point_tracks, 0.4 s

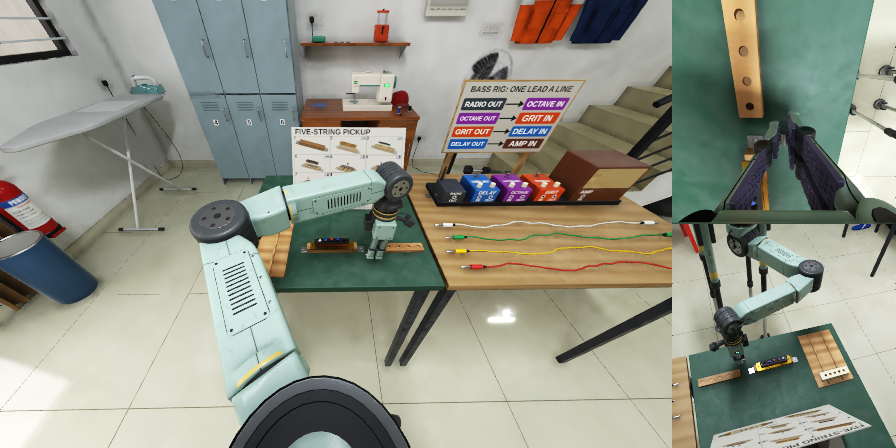R 116 84 675, -5 74 67, 1 67 -74, 9. Base. Camera 549, 0 -74 -67
0: (381.1, 221.0, 0.594)
1: (372.9, 247.2, 0.685)
2: (374.2, 254.4, 0.664)
base: (0.000, 0.000, 0.000)

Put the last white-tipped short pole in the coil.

0: (381.5, 194.5, 0.539)
1: (372.5, 226.9, 0.630)
2: (374.5, 233.9, 0.609)
